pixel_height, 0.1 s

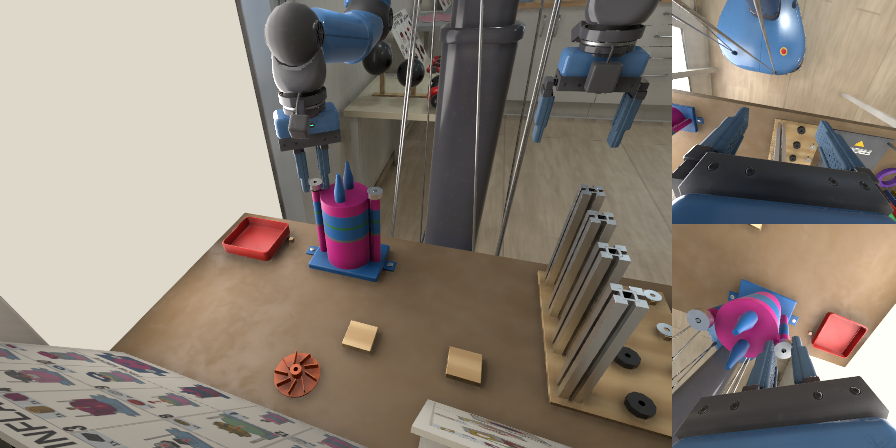R -61 295 519, 0 100 0, -98 0 -19, 23. L 359 249 524, 0 100 0, 93 0 -36, 94. Base. Camera 462, -5 60 80, 100 8 0

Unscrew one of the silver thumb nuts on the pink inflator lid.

R314179168500456500496 L574134213 B500500500
